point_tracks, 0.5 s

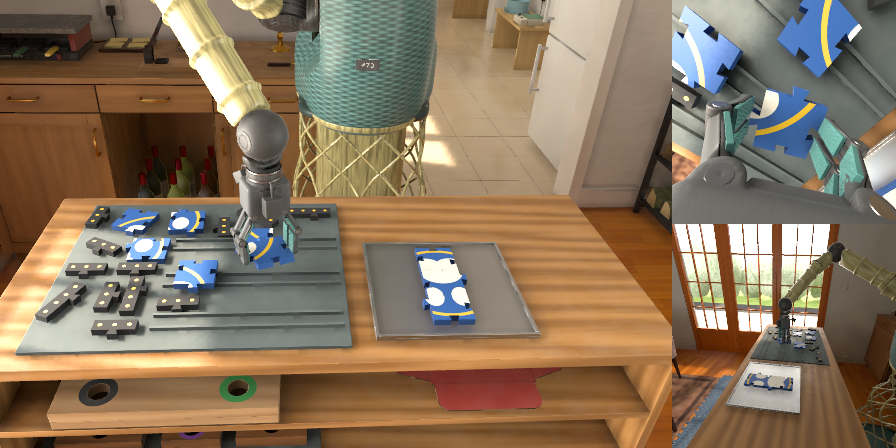R -131 45 1129, -3 85 53, 91 -20 37, 82. Base. Camera 725, 2 -84 -53
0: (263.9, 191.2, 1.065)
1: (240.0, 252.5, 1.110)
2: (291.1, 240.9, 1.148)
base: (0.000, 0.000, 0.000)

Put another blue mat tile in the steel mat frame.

0: (286.1, 189.7, 1.072)
1: (267.4, 255.1, 1.106)
2: (305.8, 234.7, 1.167)
